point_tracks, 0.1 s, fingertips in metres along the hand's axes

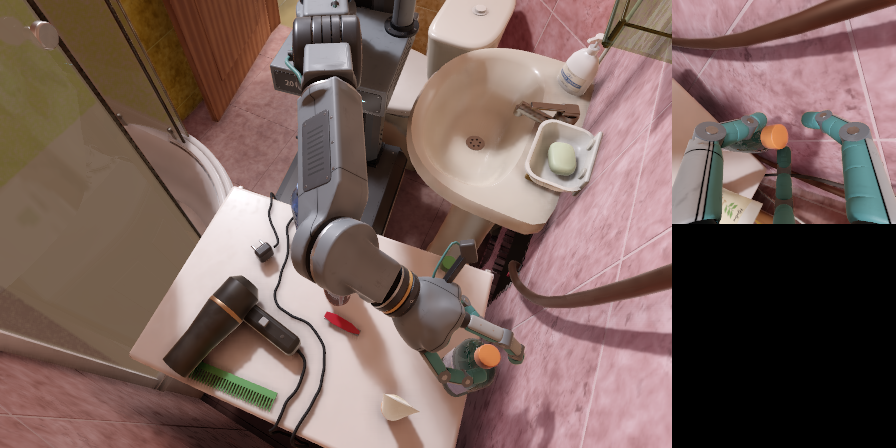R 200 167 507, 80 54 26, -13 58 -80, 46, tips 0 -31 146, 27 16 147, -27 15 146. Camera 741, -2 -48 -88
0: (421.1, 307.3, 0.476)
1: (485.7, 331.8, 0.533)
2: (495.3, 375.0, 0.481)
3 thumb: (0.000, -0.031, 0.146)
4 index: (0.027, 0.016, 0.147)
5 middle: (-0.027, 0.015, 0.146)

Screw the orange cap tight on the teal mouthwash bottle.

0: (421.1, 308.3, 0.477)
1: (486.0, 334.4, 0.532)
2: (494.7, 373.6, 0.484)
3 thumb: (0.000, -0.026, 0.146)
4 index: (0.022, 0.013, 0.147)
5 middle: (-0.023, 0.013, 0.146)
